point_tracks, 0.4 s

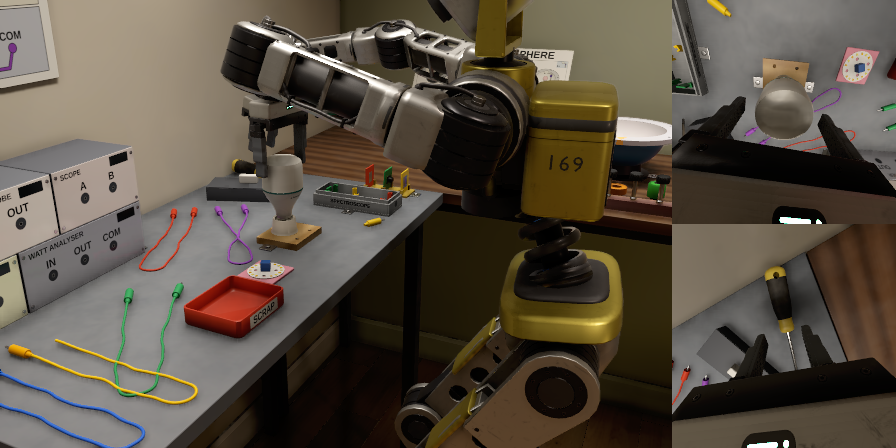R -176 -190 1617, -17 86 49, 65 -27 71, 48. L -100 -112 1254, 1 93 36, -56 30 -77, 102. Base. Camera 496, -1 -93 -36
0: (267.2, 94.9, 1.559)
1: (250.4, 145.7, 1.593)
2: (271.2, 140.2, 1.642)
10: (277.6, 97.0, 1.212)
11: (259.0, 170.3, 1.207)
12: (300.4, 154.8, 1.301)
base: (0.000, 0.000, 0.000)

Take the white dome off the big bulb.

10: (278.1, 110.4, 1.220)
11: (259.6, 183.2, 1.216)
12: (300.7, 166.8, 1.310)
